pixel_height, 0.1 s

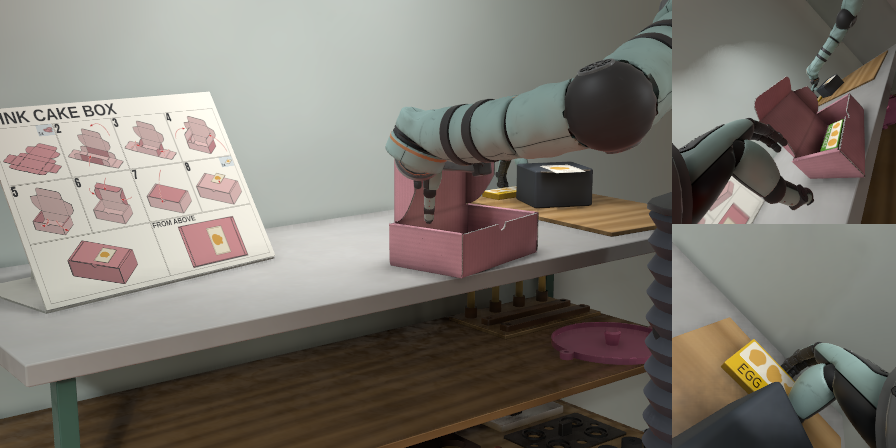R 369 364 2158, 0 100 0, -55 0 84, 48, tips 13 9 105, 18 70 105, 3 70 105. L 124 255 1448, 5 87 50, 2 50 -87, 61, tips 13 -2 104, 18 -76 105, 4 -77 105. Base. Camera 385, 0 20 98, 100 2 0

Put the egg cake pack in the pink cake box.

R513183033500500500484t501515498i499490499m500491499 L425197130500500500501t500501500i500500500m500500500
